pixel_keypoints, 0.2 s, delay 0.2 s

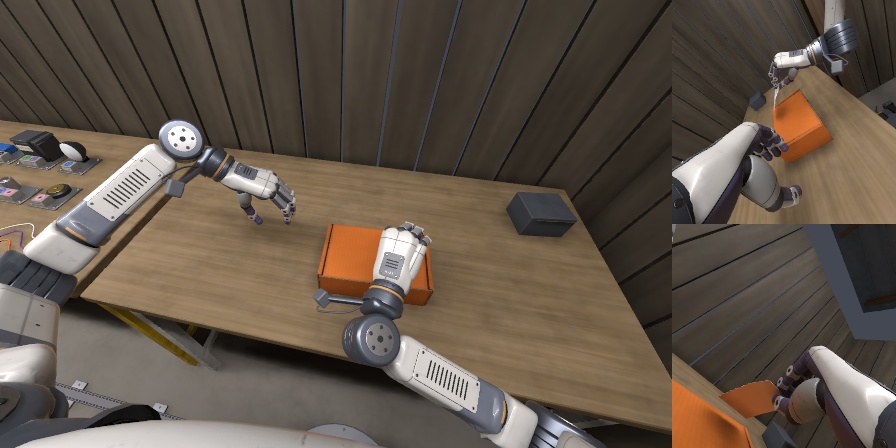R 137 23 531, 48 -24 85, 7 -95 -31, 0, tips 16 34 123, 20 46 124, 4 46 125, -13 47 122, -28 49 109. L -142 -13 588, 17 67 72, -98 7 17, 52, tips 15 -14 124, 21 -81 125, 4 -80 125, -13 -81 122, -28 -83 110. Base. Camera 591, 0 -67 -74

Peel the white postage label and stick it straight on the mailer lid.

R517559540542535529542522530t501507498i500494498m500499499r500500500l500500500 L414426500420492501452488499t500500500i500500500m500499500r500500500 B500500500
